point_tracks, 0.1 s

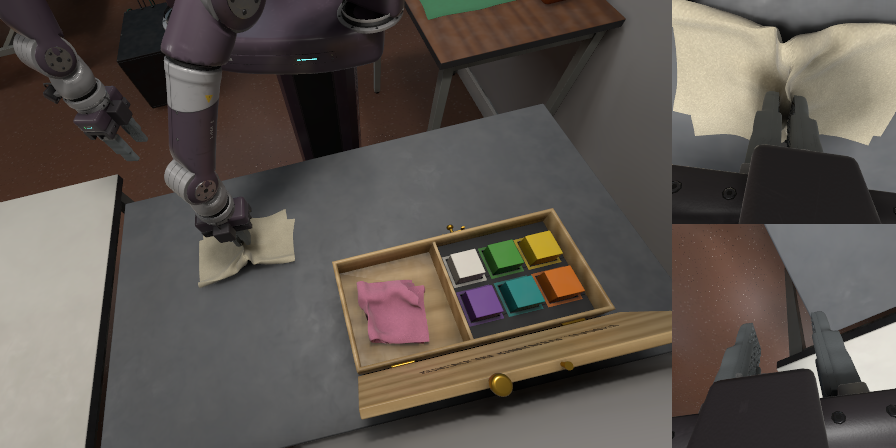R -442 -171 735, 10 46 88, -8 89 -46, 44. L -206 31 735, 11 46 88, -98 19 2, 10. Base. Camera 1475, -10 -46 -88
0: (93.4, 102.6, 0.629)
1: (138.8, 134.1, 0.750)
2: (128.4, 156.8, 0.720)
10: (218.3, 210.3, 0.629)
11: (234.5, 238.3, 0.736)
12: (247.8, 235.7, 0.735)
base: (0.000, 0.000, 0.000)

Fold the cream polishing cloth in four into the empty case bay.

0: (93.3, 102.8, 0.629)
1: (138.7, 134.2, 0.750)
2: (128.4, 157.0, 0.720)
10: (218.4, 210.5, 0.630)
11: (235.5, 238.3, 0.736)
12: (246.8, 236.1, 0.735)
